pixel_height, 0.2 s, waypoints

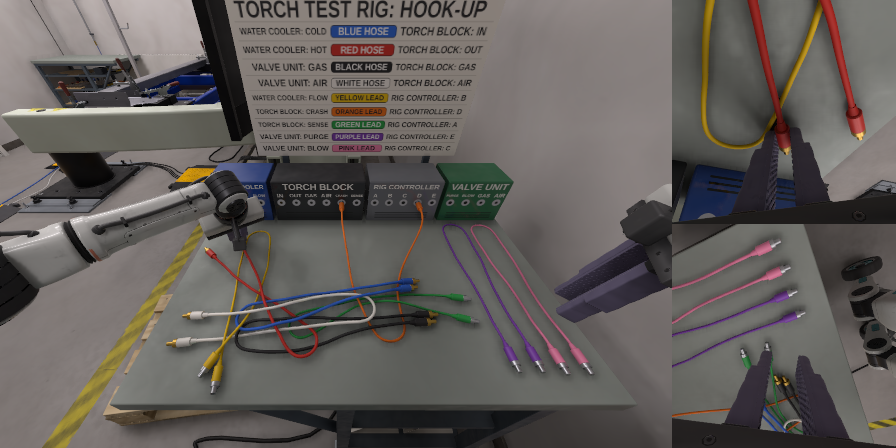R 334 311 193, -17 98 11, -51 0 -86, 27. L -269 472 489, -26 87 42, -84 1 -54, 14. Base. Head -2 41. Camera 492, 0 65 76, 100 0 0

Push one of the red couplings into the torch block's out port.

R569300181 L235231043499500500486
